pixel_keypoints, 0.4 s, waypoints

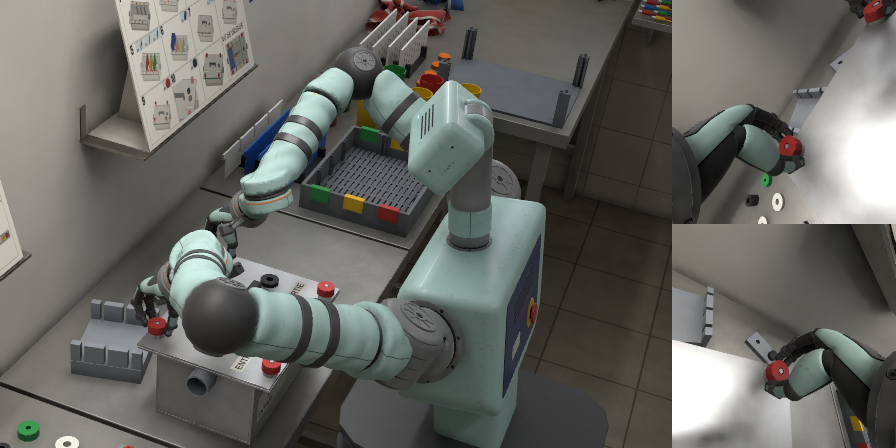R -201 52 1957, -11 84 53, -62 -47 63, 29, tips 12 19 104, 20 60 105, 6 60 105. L -281 159 1771, -11 84 53, 78 40 -48, 28, tips 14 -19 105, 21 -59 105, 5 -60 105. Base. Camera 1256, 11 -84 -53

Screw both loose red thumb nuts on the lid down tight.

R388455500400546508369540493t500501500i500501500m500499500 L323554501338647510305648491t499499500i499499500m500499500 B500500500
